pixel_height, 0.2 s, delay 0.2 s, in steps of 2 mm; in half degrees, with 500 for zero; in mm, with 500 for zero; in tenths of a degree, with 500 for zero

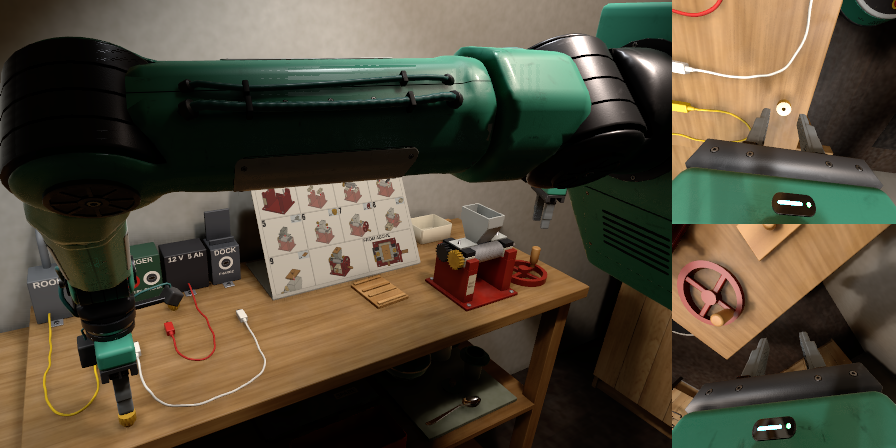R 581 491 1199, 0 100 1, 2 -1 100, 46. L -305 537 558, 0 100 0, 48 0 -88, 41. Base. Camera 1447, 1 40 92, 100 -3 0

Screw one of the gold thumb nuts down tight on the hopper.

R540219478500500500500 L125407441 B500500500
